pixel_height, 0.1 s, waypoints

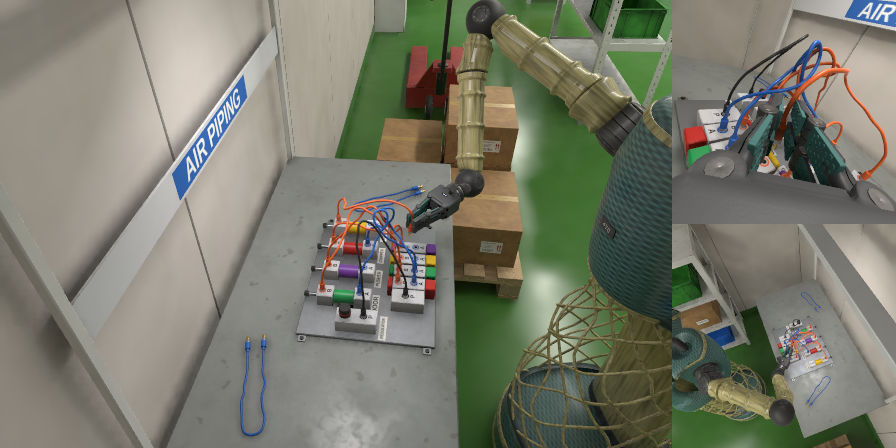R 185 912 1091, -78 11 -61, -62 -11 77, 13. Base. Camera 1078, -3 64 77, 100 4 0

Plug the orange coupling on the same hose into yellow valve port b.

R406237116491541492487 B500500500
